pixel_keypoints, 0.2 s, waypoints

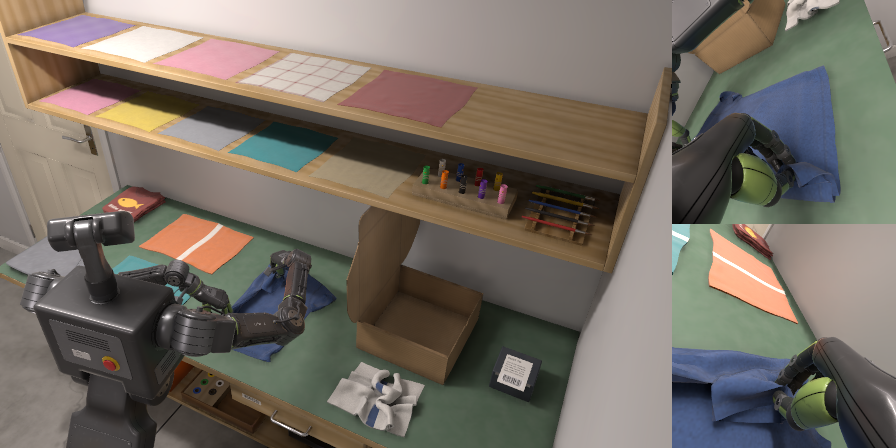R -210 182 2053, -13 66 74, -49 -69 54, 0, tips 16 44 121, 20 57 125, 4 56 124, -13 54 122, -28 55 109. L -379 317 1857, 3 82 57, -100 3 1, 0, tips 16 -42 122, 21 -56 124, 5 -57 124, -13 -54 122, -28 -55 109. Base. Camera 1384, 0 -82 -58

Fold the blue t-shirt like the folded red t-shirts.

R445548501444581502442575501t500508497i500493498m500498499r500500500l500500500 L380606502380648501389648501t501490496i499507498m500502499r500500500l500499500 B500500500
